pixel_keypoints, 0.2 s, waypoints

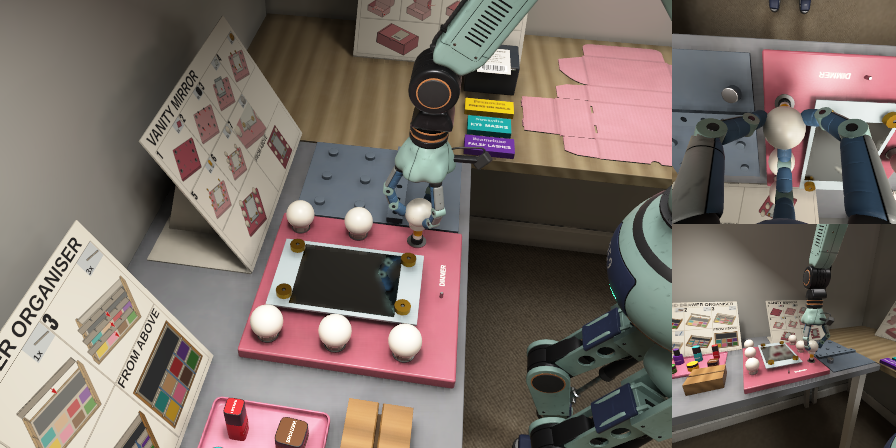R 141 -24 1110, -1 72 69, -60 55 -58, 41, tips 0 -29 146, 26 15 146, -23 14 146. Base. Camera 841, 1 -73 -68

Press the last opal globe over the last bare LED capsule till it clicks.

R588406511588477506574499515t500524490i472481485m527484485
